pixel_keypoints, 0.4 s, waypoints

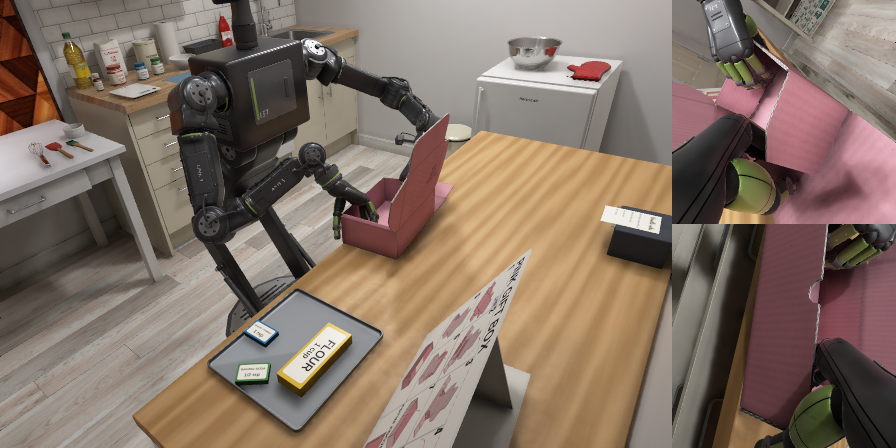R 46 22 1133, 6 100 1, 94 -6 33, 56, tips 15 2 126, 22 67 126, 4 80 127, -13 82 123, -28 75 110. L 226 -62 1262, 21 94 26, 69 -33 65, 0, tips 14 -42 123, 24 -54 126, 4 -53 124, -13 -52 123, -28 -53 110. Base. Camera 1519, -7 -83 -55

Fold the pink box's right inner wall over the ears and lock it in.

R516448502504516493526518490t499502500i499493498m500495499r500495500l500495500 L572412508580472511576475511t506470485i495519491m500508496r502508496l501503499 B500500500
